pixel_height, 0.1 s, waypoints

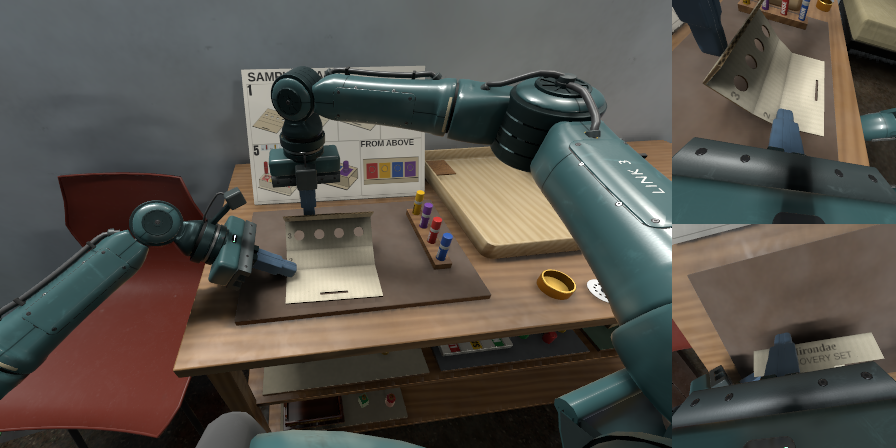R -50 325 425, 1 100 1, 99 -1 14, 0. L -84 379 332, 81 58 12, 14 1 -99, 0. Base. Head -18 40. Camera 408, 0 64 77, 100 0 0

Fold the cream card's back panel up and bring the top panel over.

R308212096499500500500 L288275011497500503500 B500500500 E501500
